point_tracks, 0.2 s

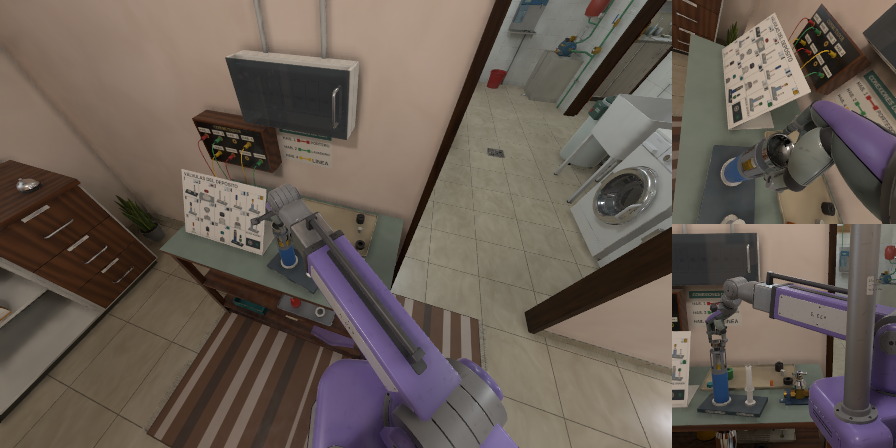R -200 0 796, 0 65 76, -49 -66 57, 34, tips 15 10 122, 15 84 123, 7 35 84, -9 30 74, -18 31 66. Base. Head 4 49. Camera 863, 0 -66 -76
0: (270.2, 197.7, 0.705)
1: (280.4, 228.3, 0.780)
2: (274.9, 218.1, 0.811)
3: (0.015, 0.010, 0.122)
4: (0.015, 0.084, 0.123)
5: (0.007, 0.035, 0.084)
6: (-0.009, 0.030, 0.074)
7: (-0.018, 0.031, 0.066)
base: (0.000, 0.000, 0.000)
head: (0.068, 0.856)

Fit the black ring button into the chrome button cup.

0: (270.1, 197.6, 0.705)
1: (280.4, 228.3, 0.780)
2: (274.9, 218.1, 0.811)
3: (0.015, 0.011, 0.122)
4: (0.015, 0.083, 0.123)
5: (0.006, 0.036, 0.086)
6: (-0.009, 0.031, 0.077)
7: (-0.018, 0.032, 0.071)
